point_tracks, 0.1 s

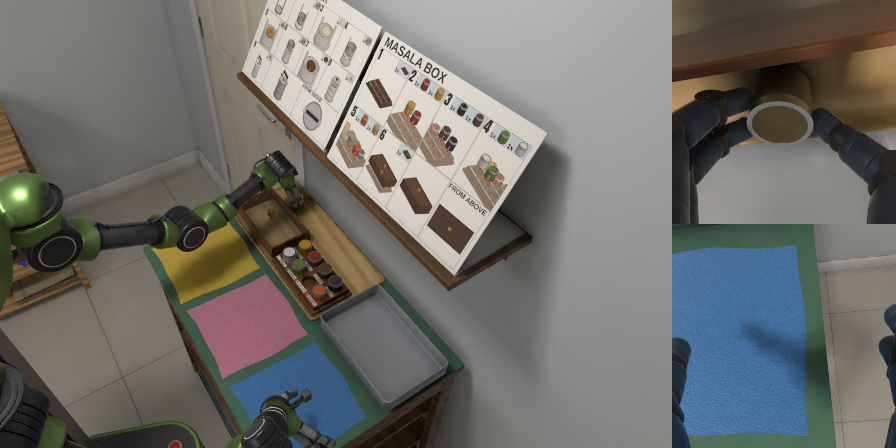R -60 445 1246, 48 34 81, 55 61 -58, 126, tips 0 -75 146, 12 74 147, -12 74 147. L -137 -90 1879, 27 60 75, -29 -69 66, 35, tips 0 25 145, 12 -27 146, -12 -26 146. Base. Camera 1343, 0 -69 -72
0: (278.9, 415.1, 1.149)
1: (292.5, 392.8, 1.288)
2: (325.7, 444.8, 1.204)
3: (0.000, -0.075, 0.146)
4: (0.012, 0.074, 0.147)
5: (-0.012, 0.074, 0.147)
10: (283.4, 173.5, 1.789)
11: (293.4, 191.6, 1.897)
12: (297.3, 202.1, 1.861)
13: (0.000, 0.025, 0.145)
14: (0.012, -0.027, 0.146)
15: (-0.012, -0.026, 0.146)
base: (0.000, 0.000, 0.000)

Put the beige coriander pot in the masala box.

0: (278.9, 415.3, 1.149)
1: (292.5, 392.8, 1.288)
2: (325.7, 444.9, 1.204)
10: (283.3, 173.1, 1.788)
11: (293.9, 192.7, 1.891)
12: (296.7, 200.3, 1.865)
13: (0.000, 0.014, 0.142)
14: (0.012, -0.017, 0.144)
15: (-0.012, -0.017, 0.144)
